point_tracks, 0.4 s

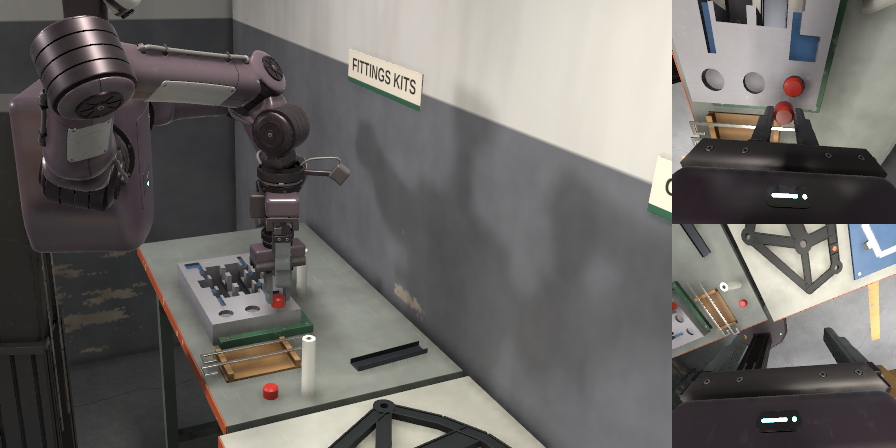R -85 58 1131, -3 93 37, 12 37 -92, 110. L -126 155 1606, -3 93 37, 92 -13 38, 29. Base. Camera 1630, 3 -93 -37
0: (279.9, 186.4, 1.087)
1: (277.4, 244.0, 1.191)
2: (281.6, 279.6, 1.071)
10: (276.6, 243.6, 1.562)
11: (287.3, 292.6, 1.615)
12: (266.2, 296.3, 1.597)
base: (0.000, 0.000, 0.000)

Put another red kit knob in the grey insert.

0: (280.0, 186.3, 1.087)
1: (277.5, 244.0, 1.191)
2: (281.8, 279.5, 1.071)
10: (251.1, 241.1, 1.571)
11: (260.4, 290.3, 1.623)
12: (242.7, 293.2, 1.607)
